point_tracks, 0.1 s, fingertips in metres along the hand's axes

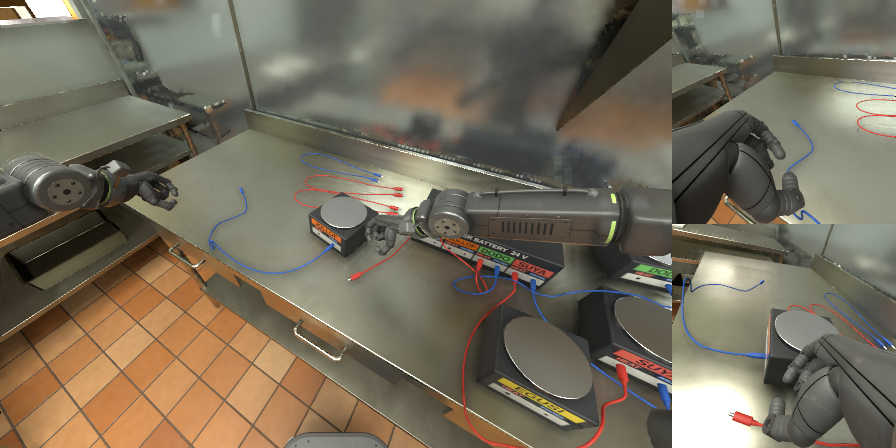R 86 54 577, -40 77 50, -41 -64 65, 11, tips 15 23 91, 14 56 92, 5 37 62, -8 34 56, -17 32 50. L -361 -53 550, 50 45 74, 34 68 -65, 8, tips 15 -25 90, 15 -54 91, 5 -36 62, -8 -34 55, -18 -33 50. Base. Head 0 45. Camera 561, 0 -71 -71
0: (397.8, 205.1, 0.518)
1: (374.2, 250.0, 0.567)
2: (367.8, 241.0, 0.587)
3 thumb: (0.015, 0.023, 0.091)
4 index: (0.014, 0.056, 0.092)
5 middle: (0.005, 0.037, 0.062)
6 ring: (-0.008, 0.034, 0.056)
7 little: (-0.017, 0.032, 0.050)
10: (114.6, 166.7, 0.462)
11: (176.0, 203.4, 0.541)
12: (177.1, 195.8, 0.559)
13 thumb: (0.015, -0.025, 0.090)
14 index: (0.015, -0.054, 0.091)
15 middle: (0.005, -0.036, 0.062)
16 ring: (-0.008, -0.034, 0.055)
17 little: (-0.018, -0.033, 0.050)
base: (0.000, 0.000, 0.000)
head: (-0.001, 0.784)

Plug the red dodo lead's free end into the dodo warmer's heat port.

0: (385.3, 226.0, 0.562)
1: (365.6, 267.0, 0.609)
2: (358.8, 258.4, 0.628)
3 thumb: (0.014, 0.022, 0.091)
4 index: (0.014, 0.055, 0.092)
10: (114.7, 166.7, 0.462)
11: (176.0, 203.5, 0.541)
12: (177.1, 195.8, 0.559)
13 thumb: (0.015, -0.024, 0.091)
14 index: (0.015, -0.055, 0.091)
15 middle: (0.005, -0.037, 0.063)
17 little: (-0.017, -0.033, 0.050)
head: (-0.003, 0.785)
